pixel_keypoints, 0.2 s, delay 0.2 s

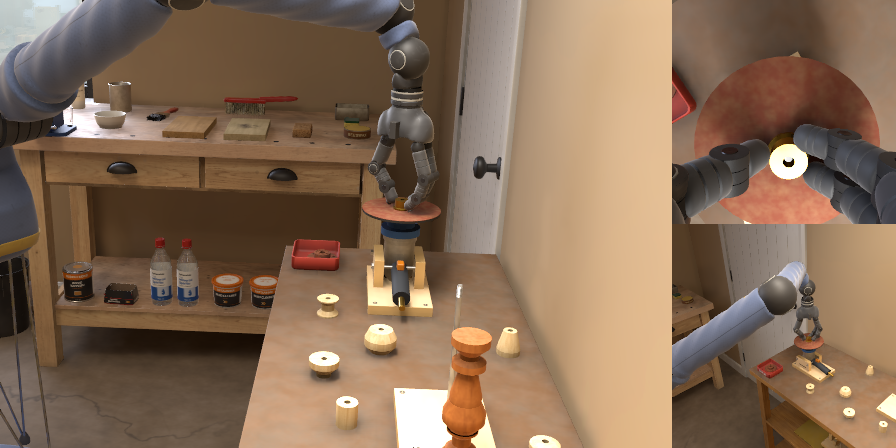R 127 -54 1579, -2 95 32, 83 20 -53, 21, tips 0 -22 175, 15 16 177, -15 26 179. Base. Camera 1504, 4 -95 -32

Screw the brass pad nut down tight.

R568367498551455497577461500t500495501i500510501m500500499 B500500500
